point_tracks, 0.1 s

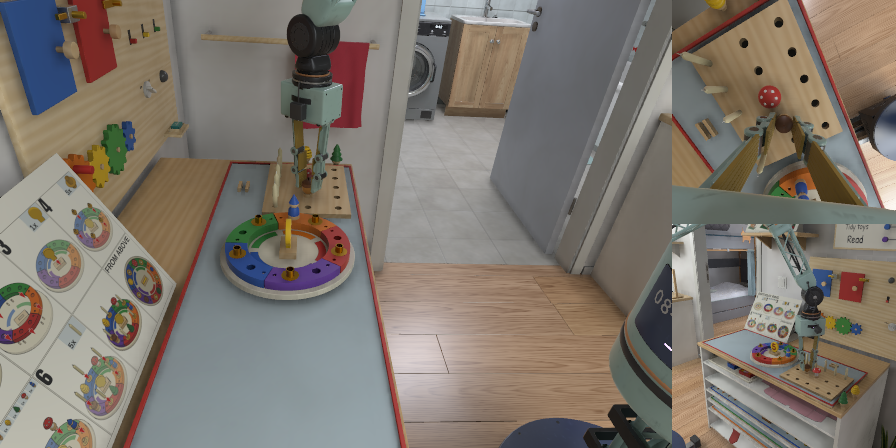R -69 -111 1104, -6 85 53, 85 32 -42, 33. Base. Camera 557, 6 -85 -52
0: (309.3, 133.0, 1.041)
1: (299.2, 175.7, 1.115)
2: (316.4, 181.6, 1.093)
base: (0.000, 0.000, 0.000)

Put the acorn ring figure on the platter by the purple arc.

0: (309.3, 130.9, 1.038)
1: (300.7, 174.4, 1.110)
2: (314.9, 179.3, 1.092)
